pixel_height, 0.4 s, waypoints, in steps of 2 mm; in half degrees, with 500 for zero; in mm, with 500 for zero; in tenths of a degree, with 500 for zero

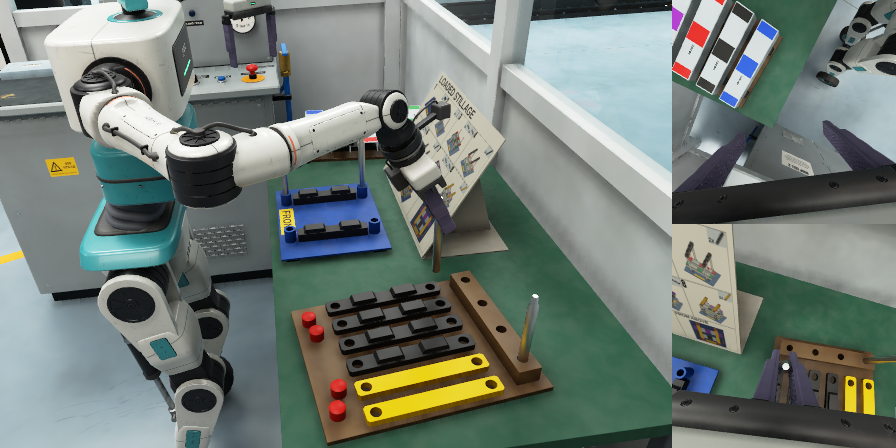R 174 551 841, 44 89 12, 28 0 -96, 15. L -257 466 1617, 0 100 0, -74 0 -68, 128. Base. Camera 1539, -2 55 84, 100 4 0

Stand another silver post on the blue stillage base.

R389183497501500500485 L253056536 B500500500
